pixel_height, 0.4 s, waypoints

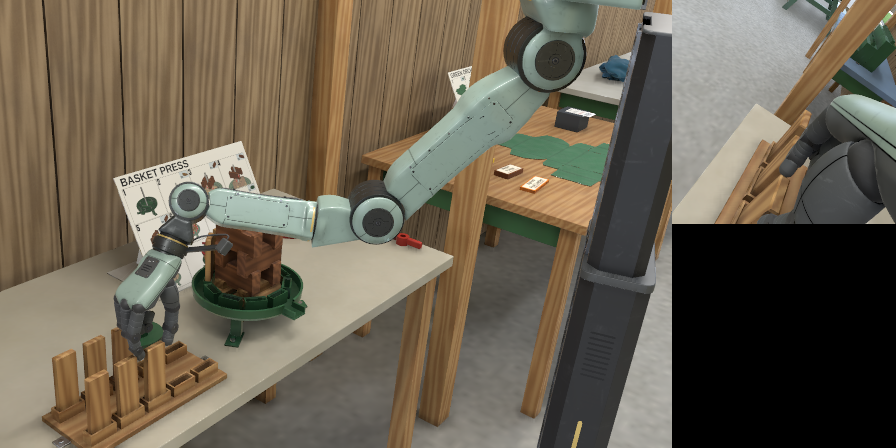R -267 785 1161, 7 100 -6, -60 -1 -80, 26, tips 19 25 149, 20 88 150, 8 52 90, -13 49 80. Base. Camera 930, 3 41 91, 100 -8 0

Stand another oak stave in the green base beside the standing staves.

R152346139500500500499t500502500i500500501m500500500r500500500 B500500500
